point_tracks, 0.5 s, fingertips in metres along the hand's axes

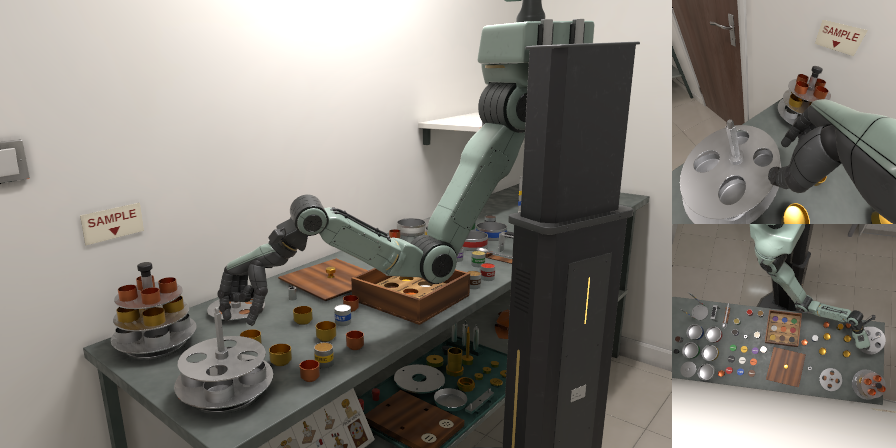R -207 194 1203, -14 99 -7, -89 -9 45, 24, tips 20 26 149, 20 87 150, 8 51 86, -14 49 77. Camera 657, -4 -96 -28
0: (246.8, 257.9, 1.212)
1: (246.9, 315.1, 1.193)
2: (230.1, 311.7, 1.213)
3 thumb: (0.020, 0.026, 0.149)
4 index: (0.020, 0.087, 0.150)
5 middle: (0.008, 0.051, 0.086)
6 ring: (-0.014, 0.049, 0.077)

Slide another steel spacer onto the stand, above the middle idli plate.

0: (262.3, 241.4, 1.328)
1: (265.4, 293.2, 1.310)
2: (248.5, 291.3, 1.325)
4 index: (0.020, 0.086, 0.150)
5 middle: (0.008, 0.052, 0.089)
6 ring: (-0.014, 0.048, 0.080)
